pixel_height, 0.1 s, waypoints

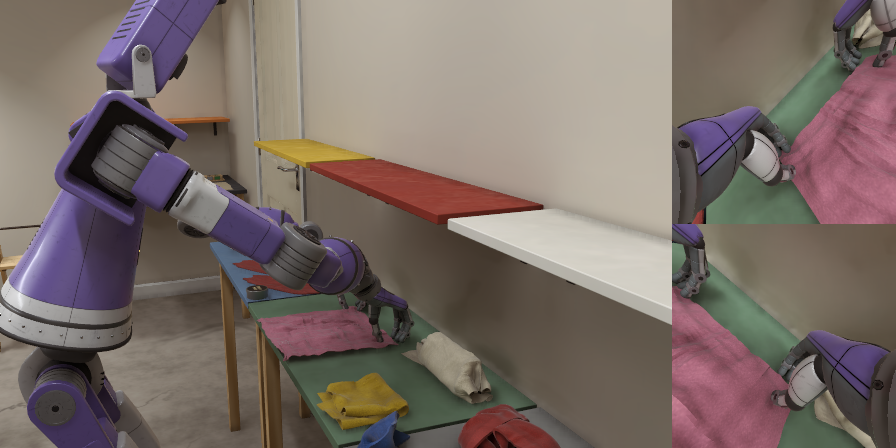R 110 589 1434, 2 100 2, 88 -3 48, 25, tips 16 27 125, 21 66 125, 4 66 126, -13 67 122. L 33 589 1644, 3 100 -1, -100 3 3, 20, tips 16 -29 124, 21 -64 125, 4 -63 125, -13 -59 121. Base. Camera 605, 0 22 98, 100 2 0

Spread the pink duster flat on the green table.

R396335012500502500498t499503499i500501501m500500500r500500500 L361305012500502500499t499499500i500500500m500499500r500500500 B500500500
